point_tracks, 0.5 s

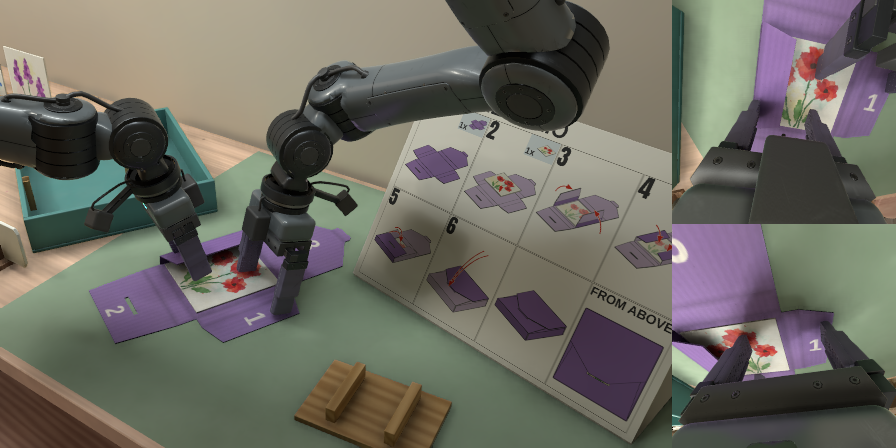R -98 81 966, -25 87 42, 52 49 -70, 94. L -206 44 989, 19 74 65, 52 49 -70, 64. Base. Camera 1393, 0 -84 -54
0: (282.8, 205.0, 0.915)
1: (245.3, 260.2, 1.005)
2: (282.9, 305.9, 0.926)
10: (158.6, 188.5, 0.911)
11: (200.1, 270.2, 0.959)
12: (177.5, 239.3, 1.018)
base: (0.000, 0.000, 0.000)

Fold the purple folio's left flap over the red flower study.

0: (283.0, 209.6, 0.918)
1: (245.9, 263.7, 1.009)
2: (282.4, 310.1, 0.929)
10: (160.8, 200.1, 0.905)
11: (197.7, 276.7, 0.970)
12: (174.8, 238.4, 1.021)
